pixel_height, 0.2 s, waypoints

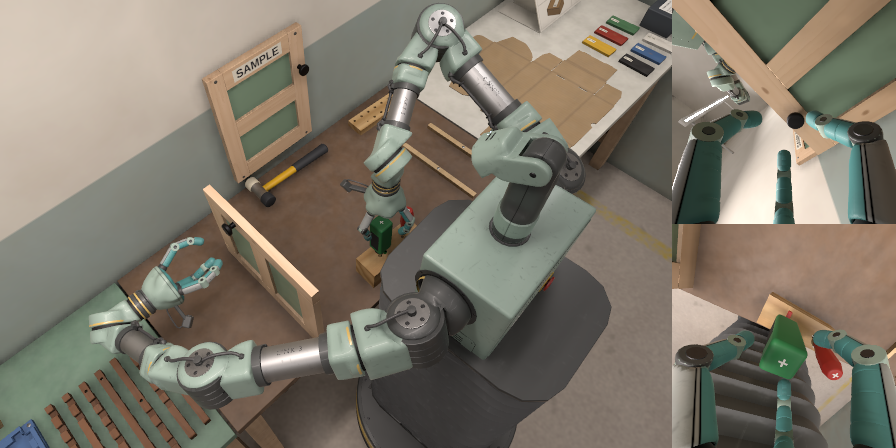R 81 1017 644, 1 100 -1, 77 0 64, 76, tips 0 -46 147, 40 23 147, -39 23 146. L -309 964 534, 74 0 67, -13 98 14, 57, tips 0 37 146, 32 -18 147, -31 -18 146. Base. Camera 1233, -3 84 54, 100 3 0

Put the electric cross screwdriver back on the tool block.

R384210277500500500501i500500500m501500500 L207256269500500500501t500500500i500501500m500500500 B500500500
